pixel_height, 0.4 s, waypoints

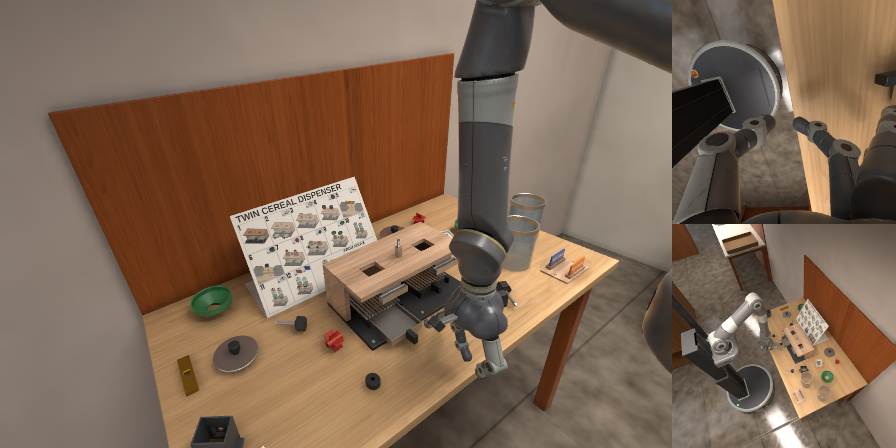R 236 609 488, 5 100 -6, -31 7 95, 23, tips 0 -24 176, 30 123 158, 0 22 178, -30 124 157. Base. Camera 678, -4 48 88, 100 8 0

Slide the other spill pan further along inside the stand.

R477374035496472501501t500500500i500502499m500500500r500500500 B500500500
